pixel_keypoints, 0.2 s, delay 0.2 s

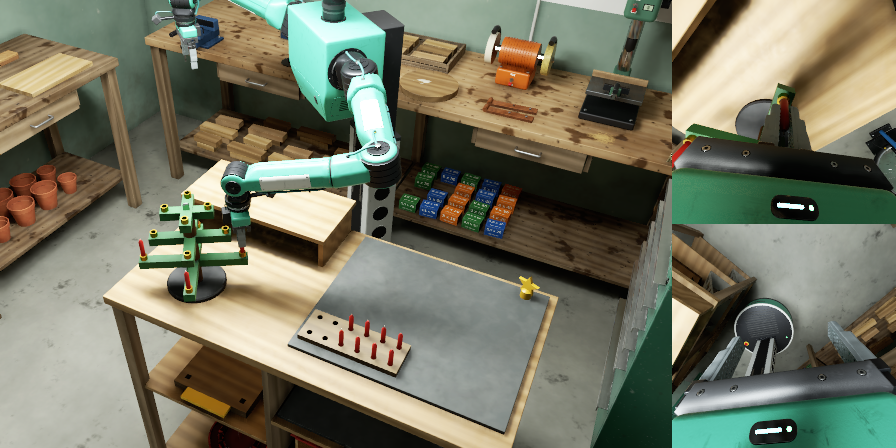R -499 -566 2218, -2 78 62, -41 -58 71, 110. L -262 46 1799, -3 78 63, 24 61 -75, 11. Base. Camera 1319, 2 -78 -62

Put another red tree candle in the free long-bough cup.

R350201500 L403478505406532507405525502 B500500500
